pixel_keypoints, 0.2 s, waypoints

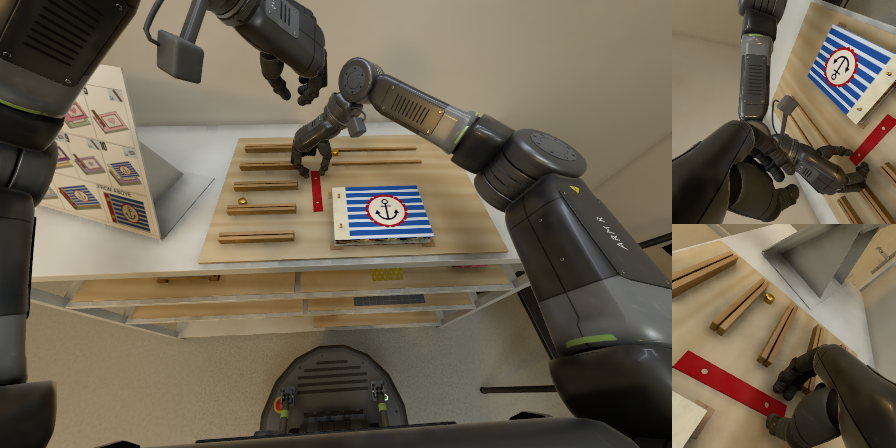R -56 -132 560, -1 57 82, -100 3 -3, 22, tips 15 28 125, 23 66 126, 6 65 126, -10 41 65, -22 39 60. L -67 -207 357, -19 2 98, -98 -2 -19, 10, tips 15 -35 124, 21 -59 126, 4 -59 125, -12 -60 122, -28 -62 109. Base. Head -3 47. Camera 1270, 1 -57 -82

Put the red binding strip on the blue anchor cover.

R472350492486417493466418493t500500500i500500500m500500500r500500500l500500500 L459205500447303498469307501t500500500i500501499m500500500r500500500l500500500 B500500500
